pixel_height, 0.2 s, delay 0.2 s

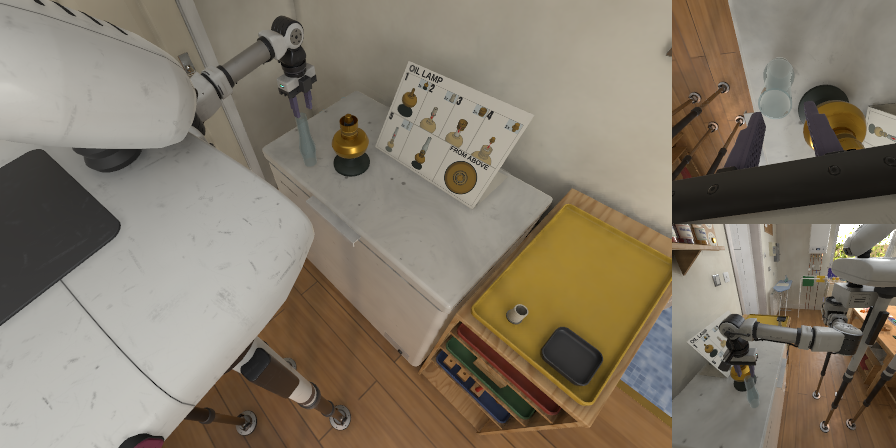R -159 593 859, 0 100 0, 67 0 74, 43. Base. Camera 818, -8 82 57, 100 9 0

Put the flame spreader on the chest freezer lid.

R332104240500500500499 B500500500
